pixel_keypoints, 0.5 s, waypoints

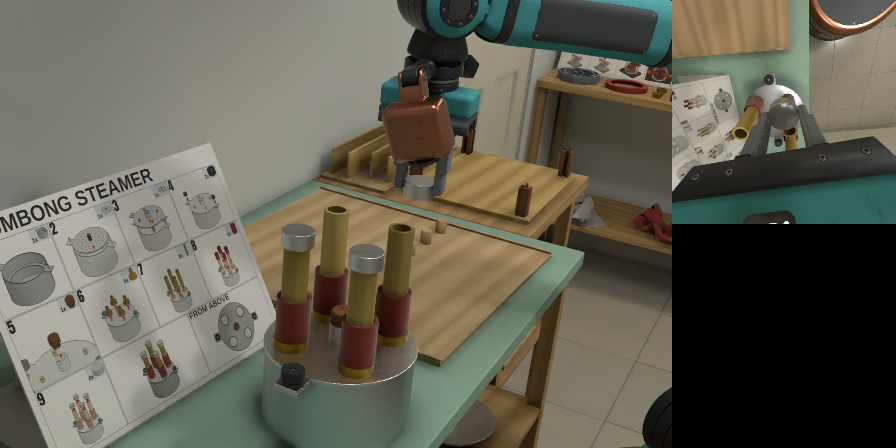R 104 -53 1156, -8 92 39, 92 21 -32, 38. Camera 1514, 7 -92 -39

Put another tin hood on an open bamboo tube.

R578314460559456457575461467
